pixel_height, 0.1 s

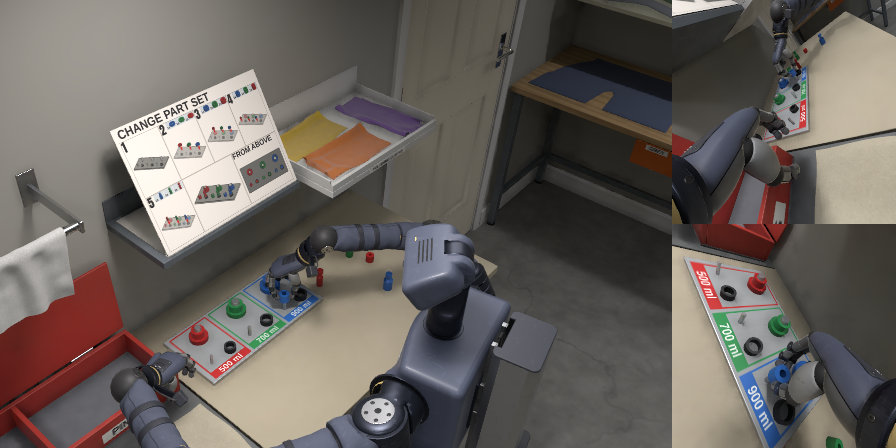R -87 1362 1416, 0 100 0, -100 0 9, 22, tips 15 26 124, 24 61 126, 7 64 126, -10 43 56, -22 42 51. L -302 1315 1057, 9 97 24, -33 26 -91, 50, tips 15 -14 124, 23 -79 125, 6 -80 125, -10 -40 66, -21 -39 59. Base. Camera 1431, 3 62 79, 100 -4 0

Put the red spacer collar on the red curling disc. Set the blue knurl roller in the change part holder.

R283293069500500502485t503524492i497484494m499492497r500500501l501499501 L180384117500500500501t500500500i500500500r500500499l500500500 B500500500
